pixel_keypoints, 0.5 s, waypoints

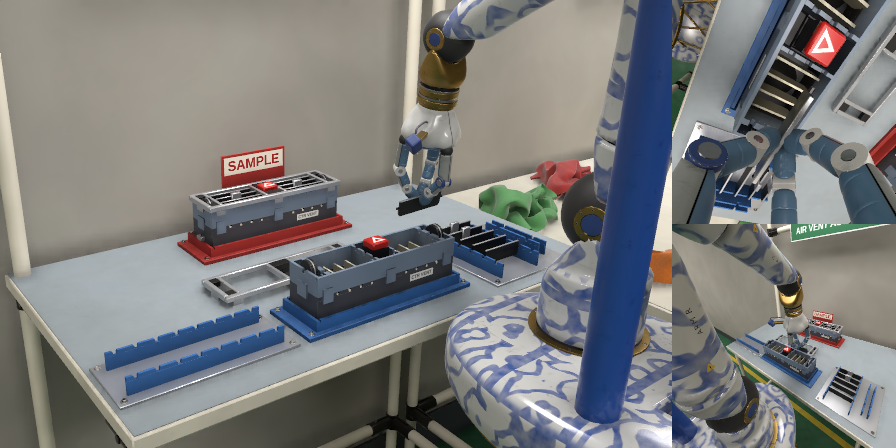R 133 -50 1204, -11 87 48, -58 -45 68, 2, tips 0 -12 147, 6 4 147, -7 4 147. Base. Camera 563, 2 -93 -37

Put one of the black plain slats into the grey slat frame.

R513380448503488458497480455t500504498i496497498m504498498 B500500500
